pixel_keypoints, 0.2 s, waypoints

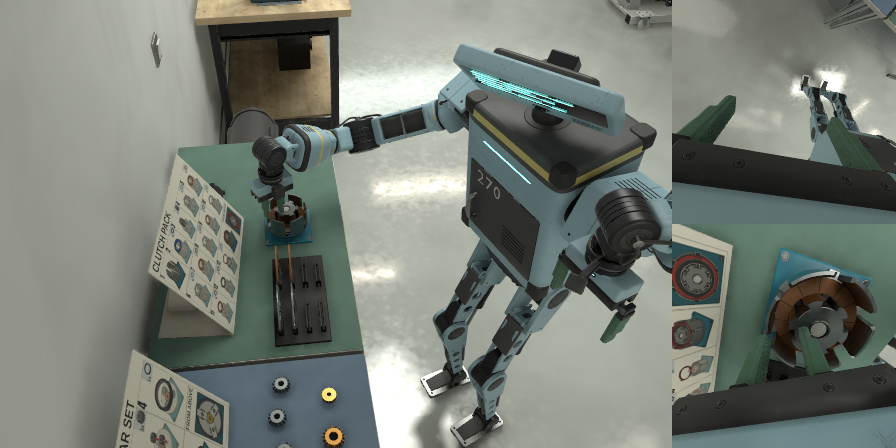R -180 -39 1607, -2 72 70, 81 -39 43, 36. L 413 141 935, 1 70 72, -43 -64 63, 110. Base. Camera 1217, -1 -70 -71

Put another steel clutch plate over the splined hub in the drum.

R439434492429487491448475494 L767554500 B500500500
